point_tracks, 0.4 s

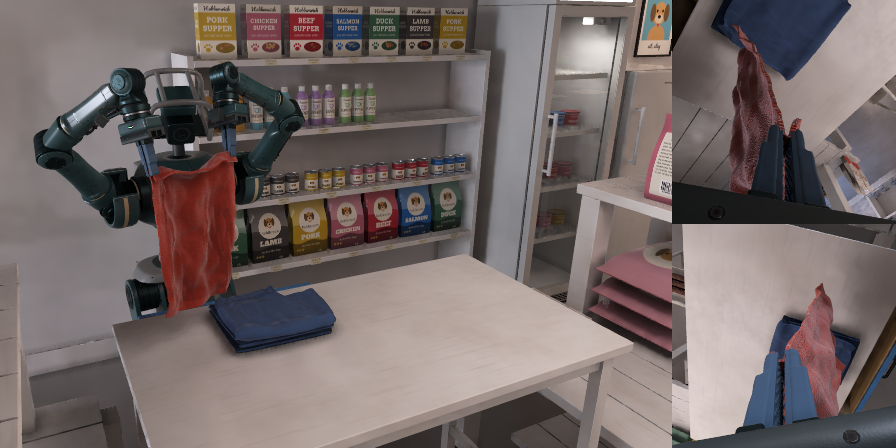R -432 -125 1405, 22 96 15, -77 7 63, 4. L -281 -189 1588, 8 100 -3, 78 -9 -63, 4. Base. Camera 1723, 1 -95 -33
0: (137.2, 119.0, 1.386)
1: (153.9, 169.0, 1.397)
2: (148.0, 170.3, 1.412)
10: (225.7, 107.0, 1.592)
11: (232.3, 151.0, 1.581)
12: (226.2, 152.5, 1.596)
base: (0.000, 0.000, 0.000)

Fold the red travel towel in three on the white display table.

0: (154.5, 113.1, 1.430)
1: (168.9, 161.8, 1.437)
2: (164.9, 163.0, 1.451)
10: (243.4, 103.4, 1.605)
11: (251.8, 147.1, 1.600)
12: (247.4, 148.4, 1.614)
